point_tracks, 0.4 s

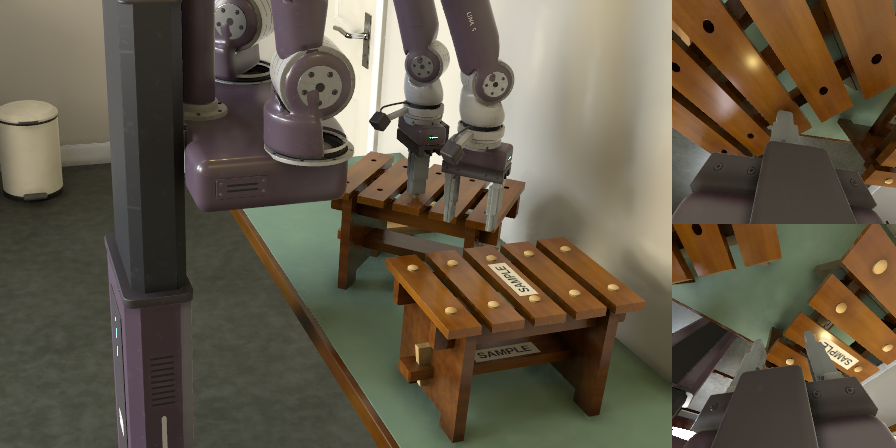R 209 -11 1454, -5 90 43, 91 22 -36, 56. L 141 -66 1639, -5 91 42, 34 41 -85, 0. Base. Camera 842, 5 -91 -42
0: (478.1, 143.2, 1.402)
1: (446.2, 210.5, 1.467)
2: (493.4, 221.0, 1.440)
10: (421.2, 120.2, 1.589)
11: (417.8, 187.5, 1.631)
12: (413.1, 183.2, 1.648)
base: (0.000, 0.000, 0.000)

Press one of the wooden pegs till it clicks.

0: (478.8, 143.2, 1.402)
1: (446.7, 210.5, 1.467)
2: (493.9, 221.0, 1.440)
10: (420.5, 123.4, 1.592)
11: (416.9, 190.5, 1.634)
12: (412.2, 186.1, 1.651)
